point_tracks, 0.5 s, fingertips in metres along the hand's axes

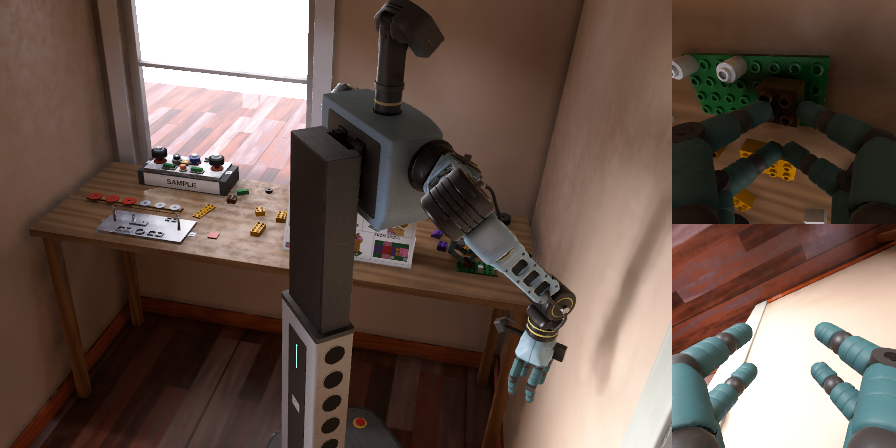R 391 326 1271, -5 86 51, 58 -39 72, 46, tips 18 -31 131, 19 31 131, -19 31 131, -19 -31 131. L 419 100 1990, 24 80 56, -95 7 30, 17, tips 18 16 127, 19 -16 126, -19 -8 126, -19 6 126. Base. Camera 1904, 5 -86 -50
0: (538.5, 337.1, 1.210)
1: (520.1, 391.6, 1.247)
2: (531.6, 373.1, 1.295)
3 thumb: (0.018, -0.031, 0.131)
4 index: (0.019, 0.031, 0.131)
5 middle: (-0.019, 0.031, 0.131)
6 ring: (-0.019, -0.031, 0.131)
10: (461.1, 224.6, 1.923)
11: (459.9, 254.7, 1.996)
12: (471.6, 254.0, 1.985)
13 thumb: (0.018, 0.016, 0.127)
14 index: (0.019, -0.016, 0.126)
15 middle: (-0.019, -0.008, 0.126)
16 ring: (-0.019, 0.006, 0.126)
base: (0.000, 0.000, 0.000)

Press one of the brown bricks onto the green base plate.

0: (539.6, 336.9, 1.212)
1: (521.1, 391.5, 1.248)
2: (532.5, 372.9, 1.296)
5 middle: (-0.019, 0.030, 0.131)
6 ring: (-0.019, -0.030, 0.131)
10: (466.1, 217.4, 1.904)
11: (455.6, 247.2, 1.986)
12: (479.8, 247.1, 1.966)
13 thumb: (0.018, 0.030, 0.131)
14 index: (0.019, -0.041, 0.131)
15 middle: (-0.019, -0.029, 0.131)
16 ring: (-0.019, 0.028, 0.131)
